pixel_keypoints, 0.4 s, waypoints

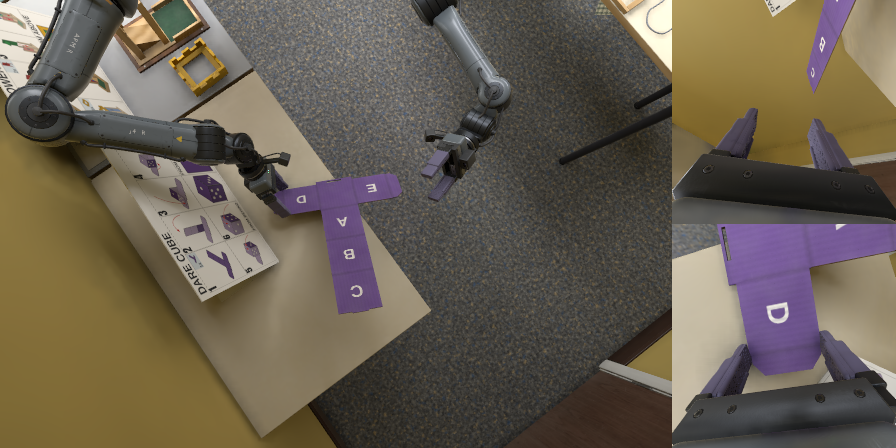R -144 -68 1052, 43 51 74, 15 77 -62, 90. L 221 -90 887, -61 73 -31, 37 61 70, 67. Base. Camera 1824, 1 -11 -99

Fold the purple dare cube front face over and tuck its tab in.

R397400510426424502433454497 L587421490557486488550449494 B500500500
